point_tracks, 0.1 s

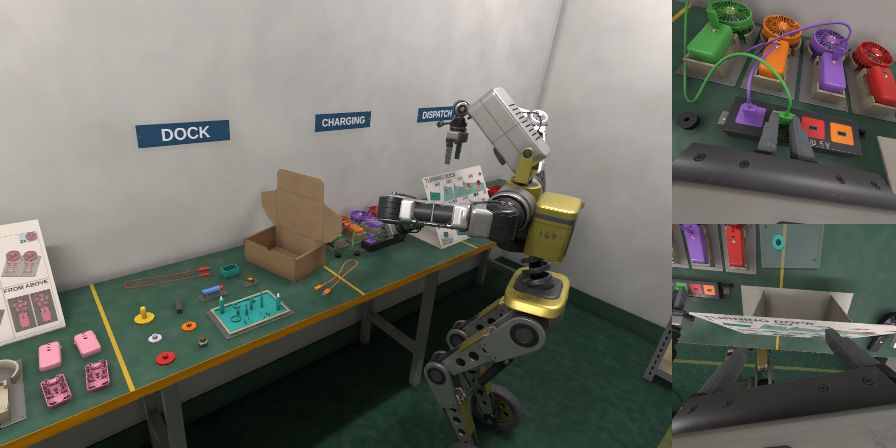R 494 -277 1697, -5 92 40, 56 -30 77, 110. L 186 45 1619, -51 30 80, 79 -21 58, 16. Base. Camera 1507, 5 -92 -40
0: (456.3, 129.3, 1.649)
1: (446.1, 160.6, 1.647)
2: (456.5, 155.2, 1.747)
10: (400.2, 225.4, 1.523)
11: (384.2, 233.2, 1.630)
12: (377.8, 235.1, 1.609)
base: (0.000, 0.000, 0.000)

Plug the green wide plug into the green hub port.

0: (456.0, 129.3, 1.650)
1: (445.8, 160.6, 1.648)
2: (456.2, 155.2, 1.748)
10: (399.9, 225.2, 1.524)
11: (382.8, 234.0, 1.626)
12: (379.2, 235.1, 1.615)
